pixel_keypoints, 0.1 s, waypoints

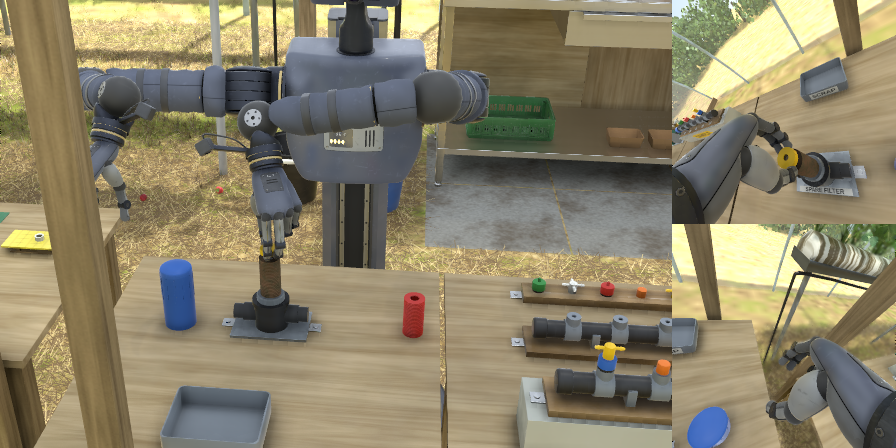R -399 -5 1477, 22 93 28, -68 36 -64, 56, tips 15 12 125, 24 82 125, 6 82 125, -10 40 66, -22 39 60. L -118 41 1494, -1 88 48, -33 -45 83, 24, tips 15 -27 124, 24 -66 125, 6 -66 125, -10 -43 56, -22 -42 51. Base. Camera 930, 0 -87 -49

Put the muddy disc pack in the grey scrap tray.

R250395500291482501252506498t500500500i500500500m500500500r500501499l501500499 L430442499429528495436538504t502479493i498510497m500510496r500501500l501501501 B500500500
